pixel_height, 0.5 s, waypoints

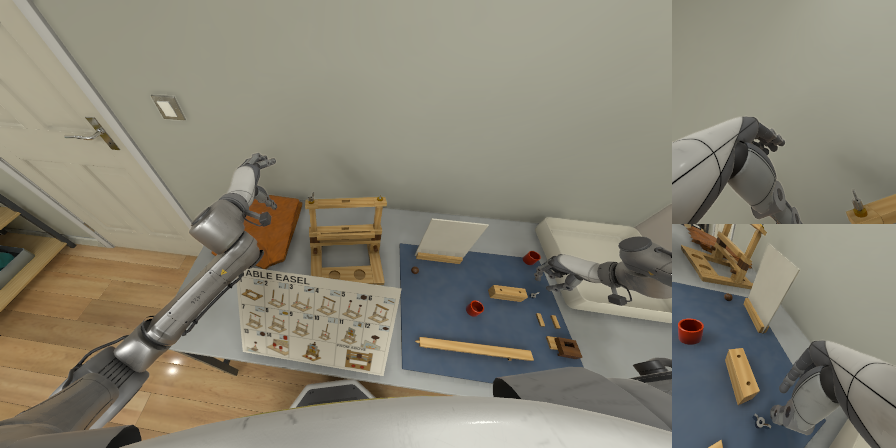R 658 726 337, -4 100 -2, -49 0 87, 10, tips 15 32 134, 16 69 135, 7 47 80, -11 44 71. L -176 463 507, 30 72 63, 14 62 -77, 104, tips 9 10 133, 25 -112 135, 6 -113 135, -11 -113 131. Base. Camera 826, 0 78 62, 100 0 0

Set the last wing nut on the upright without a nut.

R546287069503511495499t500500500i500500500m500500500r500500500 L271183363m500500500 B500500500
